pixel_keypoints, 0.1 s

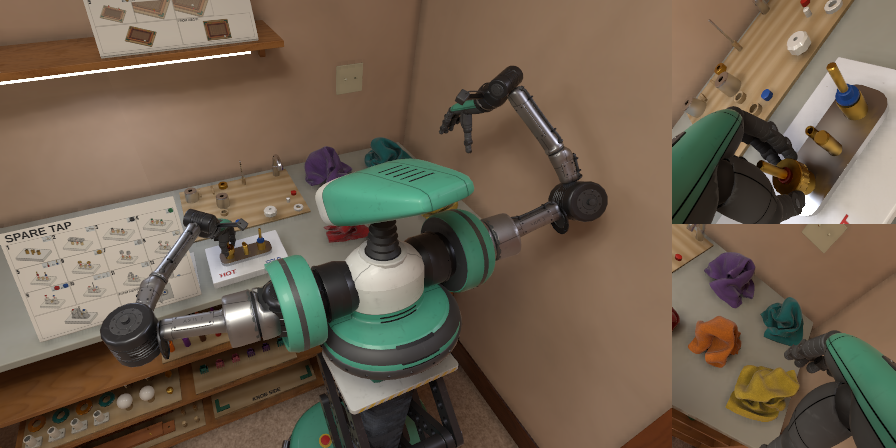R 336 -238 1087, 0 75 66, -39 -60 70, 96, tips 15 -12 123, 21 106 124, 4 106 125, -13 107 122, -28 104 102. L -333 74 1195, -1 76 65, -1 65 -76, 27, tips 15 -25 124, 24 -67 126, 5 -68 125, -10 -41 57, -21 -40 52. Base. Camera 920, 0 -75 -66

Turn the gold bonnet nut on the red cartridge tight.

R627310500t500500500 L385489500388539506395529495t503470490i497518494m500513495r500500500l500499499 B500500500
